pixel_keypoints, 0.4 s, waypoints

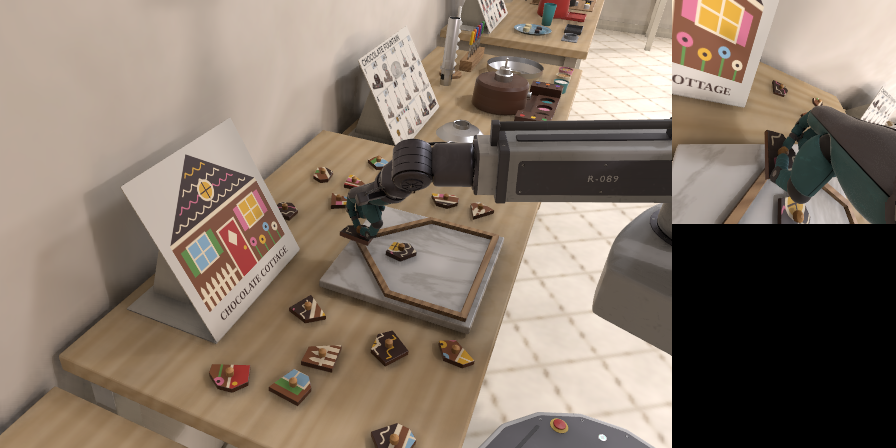R 50 17 1163, -5 84 54, -49 -50 72, 0, tips 18 36 104, 19 58 104, 7 32 71, -8 28 65, -17 31 57. Base. Camera 721, 4 -83 -55

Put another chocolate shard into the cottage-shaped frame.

R551450478546535477545524483t500504498i501494497m500500501r500500499l501500502 B500500500
